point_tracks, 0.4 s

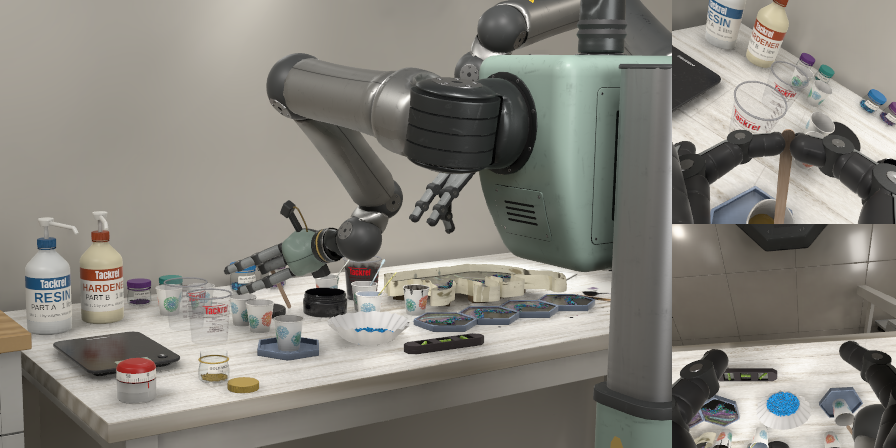R 224 -6 1740, -1 99 16, -85 8 -52, 84, tips 0 -52 145, 23 102 129, 0 50 147, -23 102 129. L -129 64 1974, -72 16 67, 56 -43 71, 3, tips 0 13 129, 23 -87 141, 0 -7 131, -23 -77 145. Camera 548, 1 -99 -16
0: (475.8, 145.0, 1.722)
1: (498.8, 217.0, 1.768)
2: (448.1, 221.8, 1.713)
3: (0.000, -0.052, 0.145)
4: (0.023, 0.102, 0.129)
5: (0.000, 0.050, 0.147)
6: (-0.023, 0.102, 0.129)
10: (310.7, 248.0, 1.893)
11: (268.0, 255.0, 1.982)
12: (260.5, 260.6, 1.966)
13: (0.000, 0.013, 0.129)
14: (0.023, -0.087, 0.141)
15: (0.000, -0.007, 0.131)
16: (-0.023, -0.077, 0.145)

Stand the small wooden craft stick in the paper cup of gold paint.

0: (475.9, 145.0, 1.722)
1: (498.8, 217.0, 1.768)
2: (448.1, 221.8, 1.713)
4: (0.023, 0.103, 0.129)
6: (-0.023, 0.103, 0.129)
10: (310.1, 250.6, 1.892)
11: (267.0, 257.6, 1.980)
12: (260.4, 262.6, 1.966)
13: (0.000, 0.008, 0.126)
15: (0.000, 0.000, 0.127)
16: (-0.023, -0.078, 0.145)
